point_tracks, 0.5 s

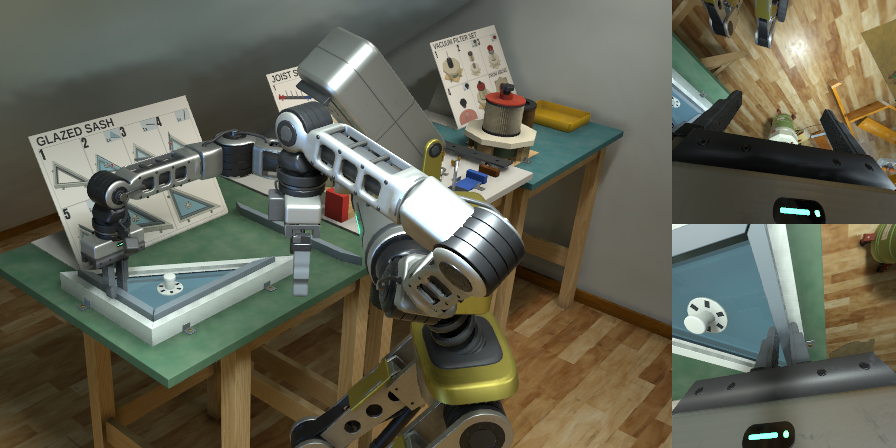R -422 125 1596, -5 89 45, -64 31 -70, 15. L -53 59 1183, -6 89 45, 8 45 -89, 110. Base. Camera 906, 6 -89 -45
0: (111.4, 232.3, 1.543)
1: (123.2, 284.3, 1.609)
2: (108.0, 291.1, 1.584)
10: (300.8, 188.0, 1.130)
11: (299.6, 288.3, 1.126)
12: (296.0, 243.0, 1.241)
base: (0.000, 0.000, 0.000)

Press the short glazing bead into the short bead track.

0: (111.8, 239.7, 1.549)
1: (120.4, 292.5, 1.610)
2: (111.8, 296.4, 1.596)
10: (300.6, 188.1, 1.130)
11: (299.3, 288.4, 1.126)
12: (295.7, 243.1, 1.241)
